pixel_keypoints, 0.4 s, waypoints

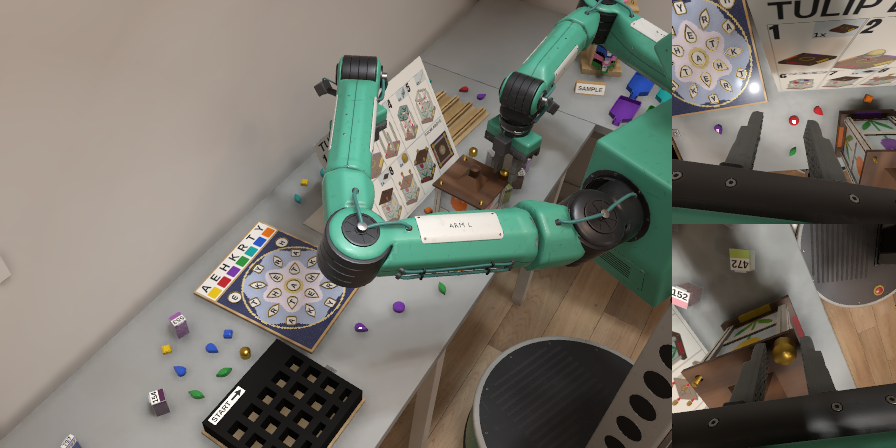R 372 -115 1473, 2 68 73, 63 56 -54, 31. L 44 -127 1374, 1 69 72, 77 -46 44, 40. Base. Camera 1176, -1 -68 -73

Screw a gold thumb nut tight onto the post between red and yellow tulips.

R676357501666417496668426505 L521336500 B500500500
